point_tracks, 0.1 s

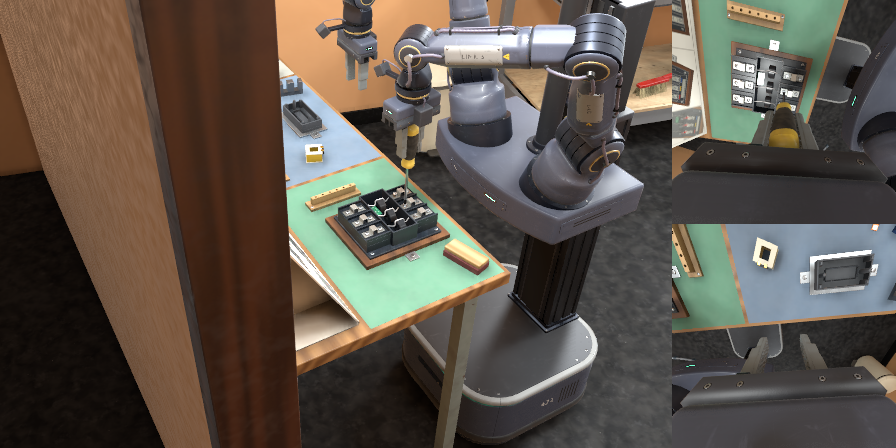R 50 -348 1796, 1 77 64, -48 -56 67, 45. L 149 -154 1511, 1 76 65, 82 -38 43, 29. Base. Camera 1915, 0 -77 -64
0: (356.1, 32.5, 1.719)
1: (362.4, 84.6, 1.773)
2: (348.8, 73.0, 1.818)
10: (411.4, 95.6, 1.434)
11: (417.3, 143.3, 1.522)
12: (398.7, 151.3, 1.501)
base: (0.000, 0.000, 0.000)

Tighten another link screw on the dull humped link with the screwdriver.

0: (356.0, 32.5, 1.718)
1: (362.3, 84.7, 1.773)
2: (348.7, 73.0, 1.817)
10: (411.3, 97.2, 1.436)
11: (412.3, 148.3, 1.515)
12: (402.6, 149.2, 1.513)
